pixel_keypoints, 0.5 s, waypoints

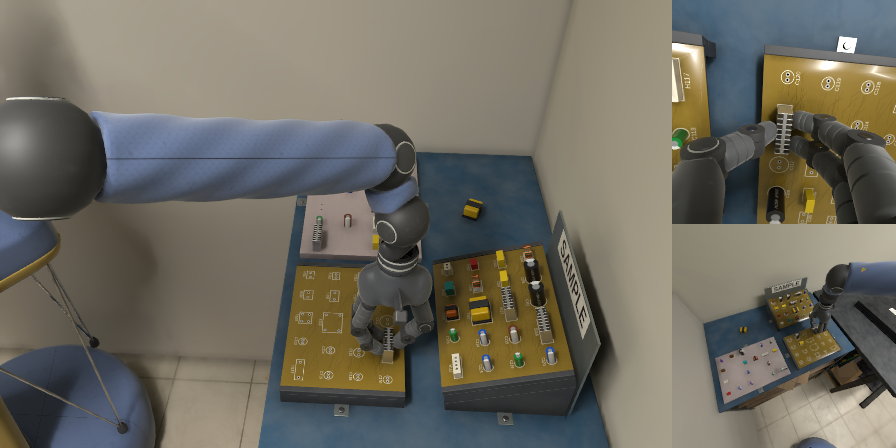R 86 188 1102, -2 74 67, -100 -3 1, 13, tips 0 -19 177, 15 17 178, -15 16 178. Base. Camera 928, 0 -74 -67

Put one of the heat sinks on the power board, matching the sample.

R557595500563669500539668500t500496500i500503500m500503500 B500500500
